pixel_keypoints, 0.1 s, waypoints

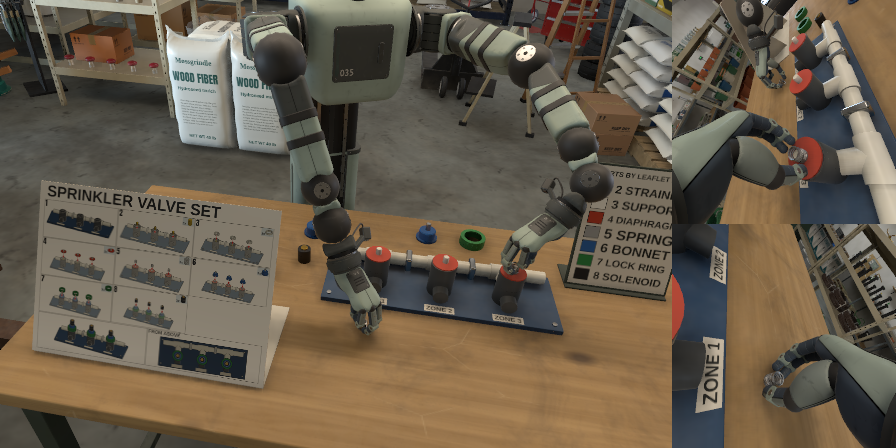R 51 187 925, -5 81 59, 59 50 -63, 19, tips 13 24 104, 20 55 105, 6 55 106, -8 34 55. L 354 81 942, -5 81 58, 92 -19 35, 25, tips 13 -20 105, 20 -58 106, 5 -58 105, -8 -34 56. Base. Camera 707, 4 -81 -58

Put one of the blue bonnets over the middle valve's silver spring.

R531574500520635498531651502t500501500i500497500m500496500r500500500 L697484499689555501669564499t499500500i500500500m500500501r500500499 B500499500
